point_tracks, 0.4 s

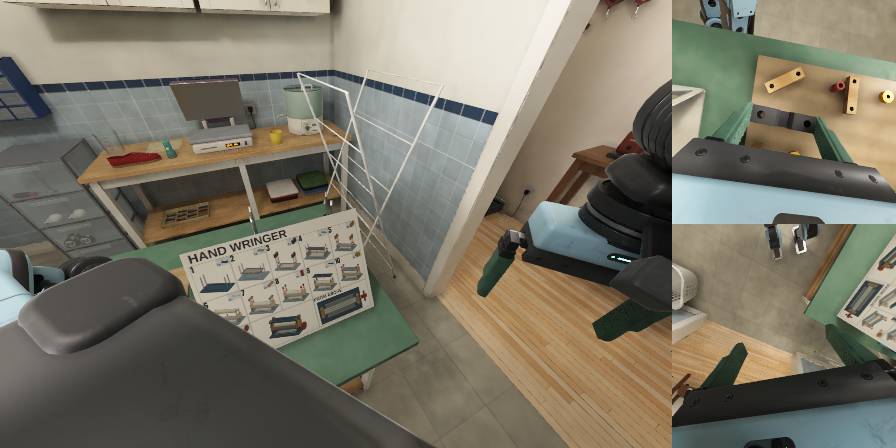R 247 97 268, 0 77 64, -89 -29 35, 110. L -427 296 457, 16 97 19, -95 21 -25, 82. Base. Head 27 40. Camera 1439, 0 -77 -64
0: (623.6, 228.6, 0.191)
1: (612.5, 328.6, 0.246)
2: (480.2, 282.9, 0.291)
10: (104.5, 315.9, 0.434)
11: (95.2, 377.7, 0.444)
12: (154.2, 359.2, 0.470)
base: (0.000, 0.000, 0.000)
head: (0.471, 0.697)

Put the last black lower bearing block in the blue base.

0: (624.0, 228.9, 0.191)
1: (612.7, 328.9, 0.246)
2: (480.3, 283.1, 0.291)
10: (103.5, 315.2, 0.432)
11: (98.0, 376.1, 0.444)
12: (150.2, 359.7, 0.467)
